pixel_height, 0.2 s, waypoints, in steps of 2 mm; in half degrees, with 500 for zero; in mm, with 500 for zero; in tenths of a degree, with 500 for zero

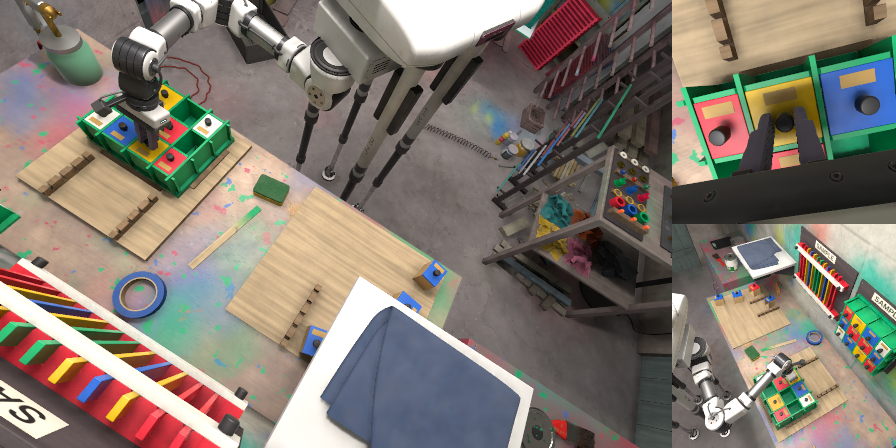R -324 748 481, -15 97 -21, -86 -2 51, 22. Base. Camera 1753, 21 91 36, 97 -22 0

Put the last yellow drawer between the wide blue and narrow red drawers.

R147141502500500500509 B500500500
